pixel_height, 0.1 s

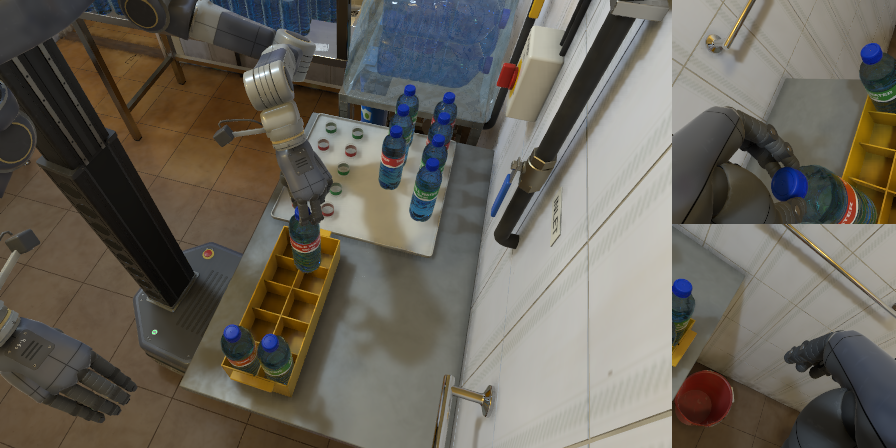R -346 637 181, 0 100 0, 92 0 -40, 96, tips 15 -12 123, 21 106 124, 4 106 125, -13 107 122, -28 104 102. L -68 687 495, -1 100 0, -51 -1 86, 21, tips 15 -29 124, 24 -64 125, 5 -65 125, -10 -43 56, -22 -42 51. Base. Camera 995, -1 83 56, 100 1 0

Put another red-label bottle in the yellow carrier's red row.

R092372358500500500500 L283229309500511499485t503468487i497517494m500517493r500501500l500500500 B500500500
